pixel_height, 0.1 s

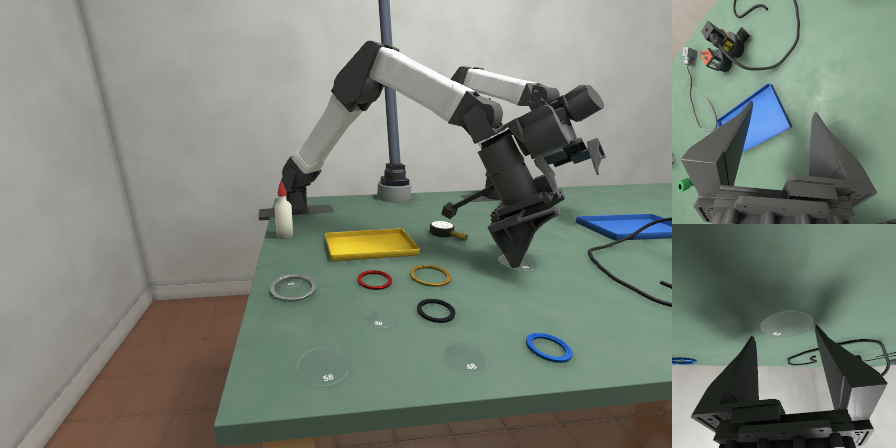R 320 257 526, 42 84 -33, 60 1 80, 75. L 528 163 717, 6 74 -67, -71 50 50, 75. Camera 276, 0 35 94, 100 1 0

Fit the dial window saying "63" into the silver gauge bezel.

R517253018500500500500
